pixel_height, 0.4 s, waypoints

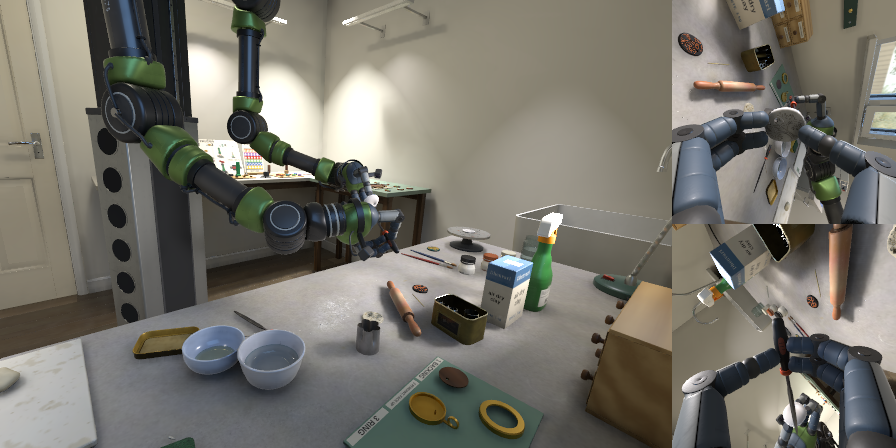R 124 194 627, 72 45 52, -62 76 20, 5, tips 0 -12 128, 12 11 130, -12 11 130. L 93 139 768, 34 43 -84, -10 -87 -49, 29, tips 0 23 128, 12 -23 131, -12 -23 130. Base. Camera 360, 1 25 97, 100 -5 0

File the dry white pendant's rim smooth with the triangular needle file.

R382223186500500500495t500509495i500491495m500493496 L369201221497496507485t500489495i500510496m500510496 B500500500
